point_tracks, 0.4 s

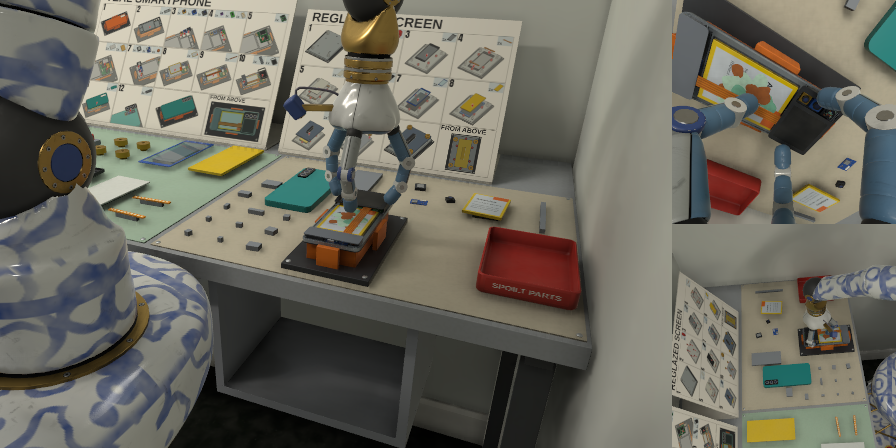R 31 -40 713, -5 93 38, 35 -34 87, 64, tips 0 -35 146, 38 20 147, -37 20 146. Base. Camera 324, 3 -91 -42
0: (364.5, 103.2, 0.667)
1: (348.2, 202.5, 0.676)
2: (367.3, 184.6, 0.749)
3: (0.000, -0.035, 0.146)
4: (0.038, 0.020, 0.147)
5: (-0.037, 0.020, 0.146)
base: (0.000, 0.000, 0.000)

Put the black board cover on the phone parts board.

0: (364.9, 96.7, 0.664)
1: (350.4, 194.7, 0.679)
2: (366.1, 180.7, 0.739)
3: (0.000, -0.034, 0.146)
4: (0.029, 0.017, 0.145)
5: (-0.028, 0.017, 0.145)
